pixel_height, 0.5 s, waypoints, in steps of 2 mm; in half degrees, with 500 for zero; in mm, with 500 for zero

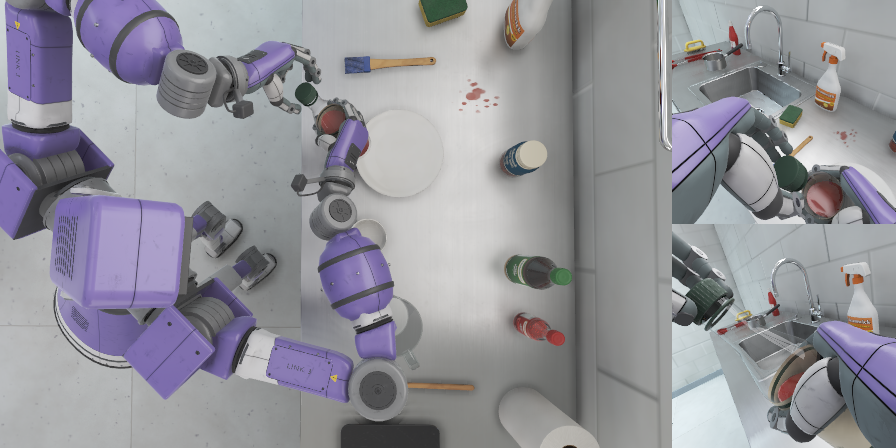R -34 936 242, -43 59 68, 74 -19 64, 16, tips 15 28 122, 21 64 123, 5 54 123, -12 61 119. L -69 819 247, 44 86 -25, -45 -3 -89, 43, tips 15 -18 124, 24 -76 125, 6 -76 125, -10 -40 66. Camera 2036, -2 100 3, 100 2 0

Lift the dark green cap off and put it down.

R326111550500500500485t503528491i499488497m500496498r501495499 L303090608552602470501t500500500i500500500m500499500r500500499
